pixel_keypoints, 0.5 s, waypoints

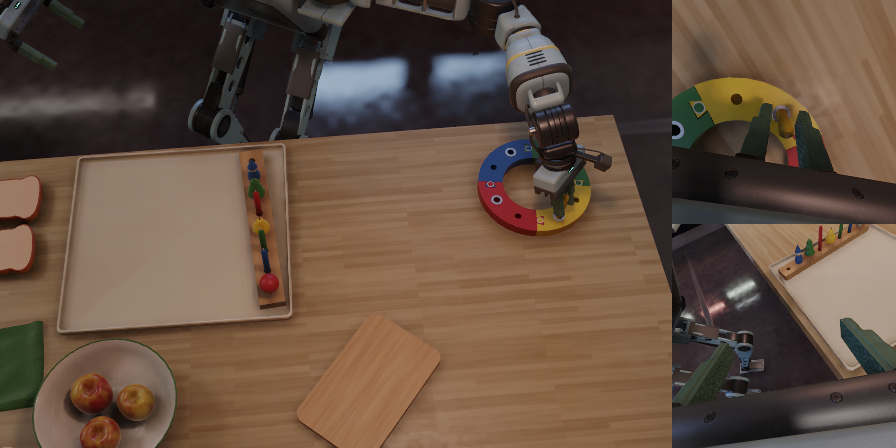R -542 -361 1692, 80 50 32, -29 80 -52, 110. L 448 -38 1669, 26 67 69, -63 66 -40, 25. Base. Camera 1464, -2 -54 -84

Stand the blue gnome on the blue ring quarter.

R174177500 L722387482721467482733444482 B500500500
